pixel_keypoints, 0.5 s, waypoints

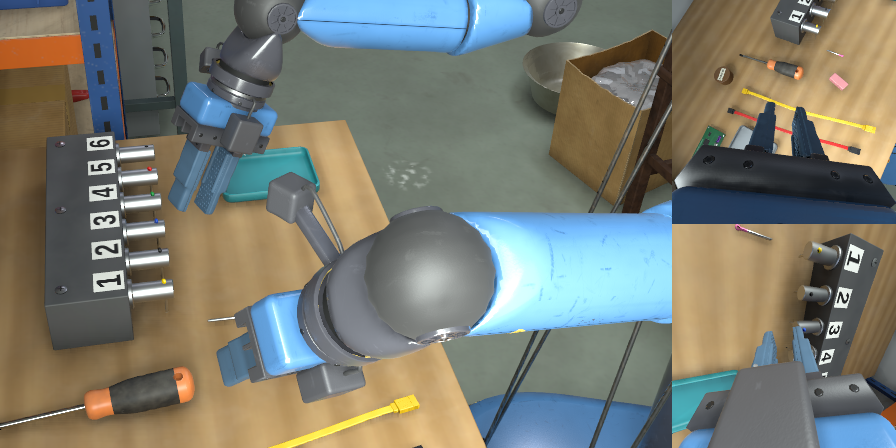R -156 -29 1052, -40 86 32, -73 -9 -68, 24. L -63 104 729, -53 33 78, 81 -9 58, 24. Camera 710, 4 -78 -62

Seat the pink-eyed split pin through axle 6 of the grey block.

R443413440396536459387564448 L499642500
